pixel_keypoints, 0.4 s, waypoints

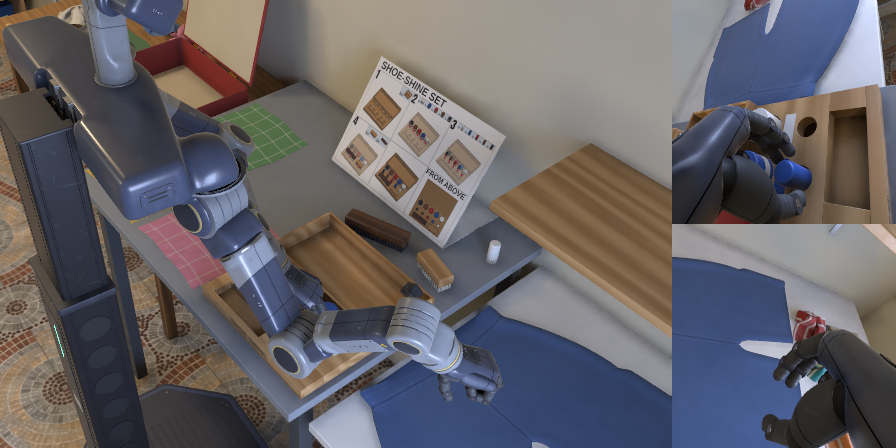R 212 279 1304, -4 74 67, 98 -10 16, 35, tips 15 21 124, 24 71 125, 6 72 125, -10 40 65, -21 39 59. L -72 205 1600, -4 75 67, -95 -24 21, 35, tips 15 -22 125, 24 -71 125, 6 -72 126, -10 -40 63, -22 -39 59. Base. Camera 1290, 4 -74 -67

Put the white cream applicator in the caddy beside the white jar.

R637680501608752501643745502t500499500i500502500m500502500r501500501l501500501 L464553476452613477475623477t500500500i500500500m500500500r500500503l500500500 B500500500
